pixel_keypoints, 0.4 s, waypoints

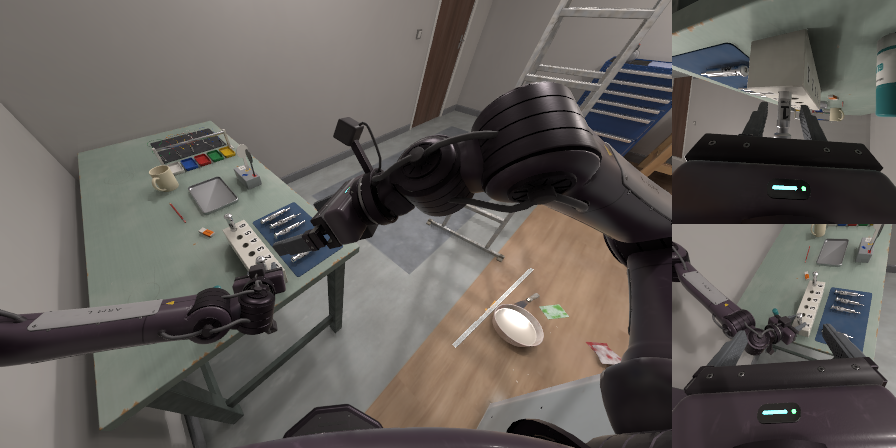R -52 1 366, -74 24 62, 42 -56 71, 110. L -202 126 624, -24 -19 95, -96 19 -20, 46. Camera 629, 0 -70 -71

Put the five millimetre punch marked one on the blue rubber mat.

R528467499444537500486469499 L423594509423566515431563500
